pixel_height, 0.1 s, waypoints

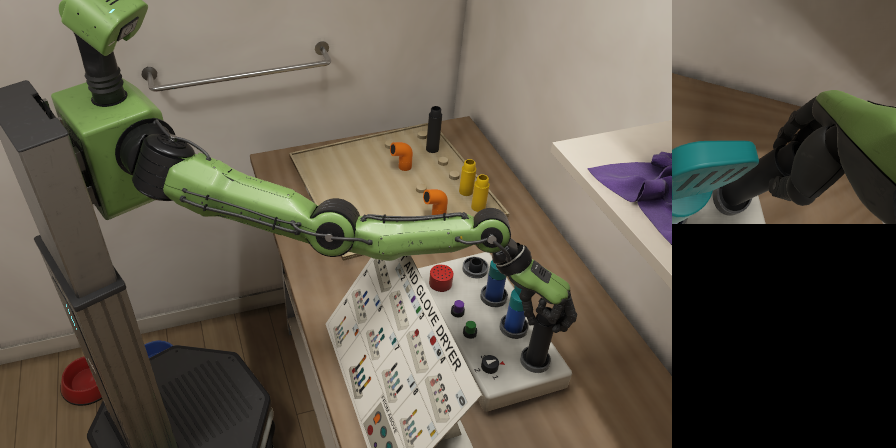R 380 1009 844, 8 98 -18, 91 -15 -40, 28, tips 12 24 124, 24 67 125, 5 68 124, -10 43 56. Base. Camera 1187, -1 67 75, 100 2 0

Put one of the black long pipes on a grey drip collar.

R542324165499499502486t507538485i497480493m500482492r500499500 B500500500
